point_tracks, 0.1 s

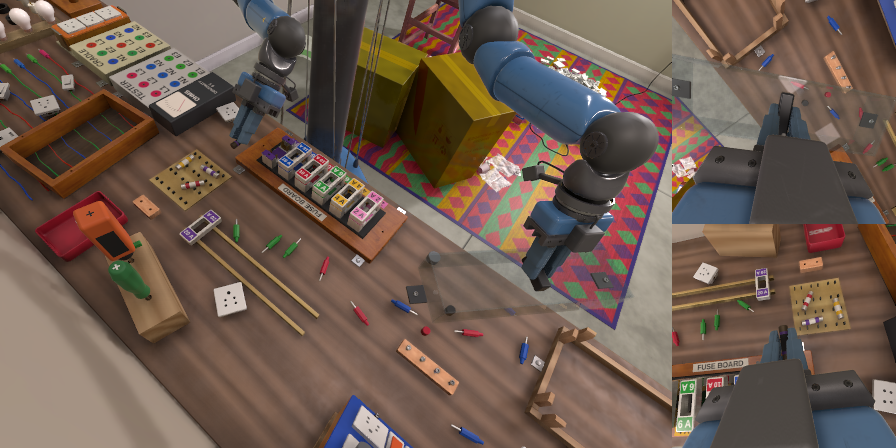R -211 -194 745, -50 83 26, -80 -56 23, 13. L 337 73 561, -6 78 62, -99 4 -15, 18. Base. Camera 1529, 11 -52 -85
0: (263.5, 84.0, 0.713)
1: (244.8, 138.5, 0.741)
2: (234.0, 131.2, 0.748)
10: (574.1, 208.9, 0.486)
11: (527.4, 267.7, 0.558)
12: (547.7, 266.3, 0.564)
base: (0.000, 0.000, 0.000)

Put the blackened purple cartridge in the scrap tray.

0: (239.3, 89.5, 0.696)
1: (219.8, 144.1, 0.725)
2: (212.9, 139.6, 0.729)
10: (574.5, 208.2, 0.485)
11: (532.5, 266.9, 0.559)
12: (543.3, 266.1, 0.562)
